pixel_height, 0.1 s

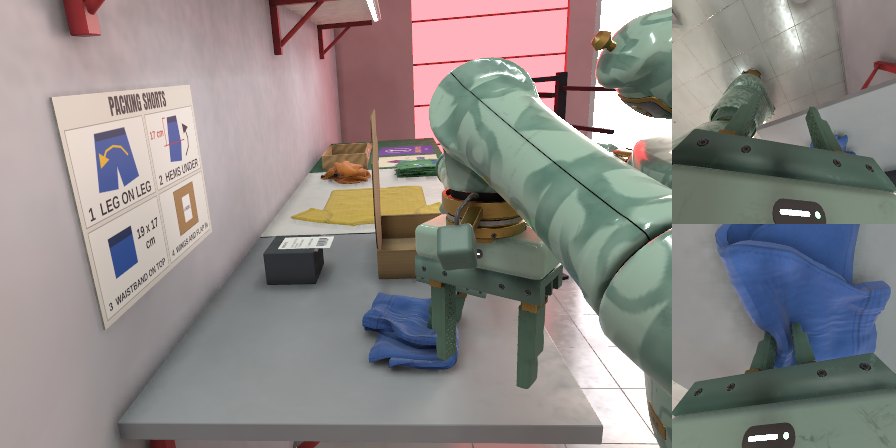R 147 418 763, -21 98 6, -93 -21 30, 23. L 114 253 397, 0 100 -1, -74 1 67, 66. Base. Camera 435, -2 29 96, 100 7 0

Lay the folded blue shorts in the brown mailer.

R440323015500500501494 L483356181 B500500500
